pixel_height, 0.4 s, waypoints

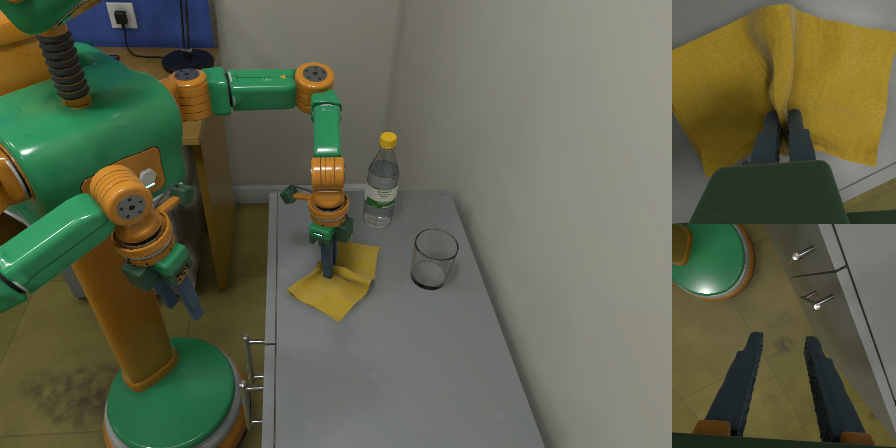R -194 595 439, 12 99 8, 89 -7 -45, 36. L 23 723 629, 5 100 -2, -41 0 -91, 7. Camera 738, 3 69 72, 100 -5 0

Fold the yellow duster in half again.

R183305142500500500500 L329268012500500501501
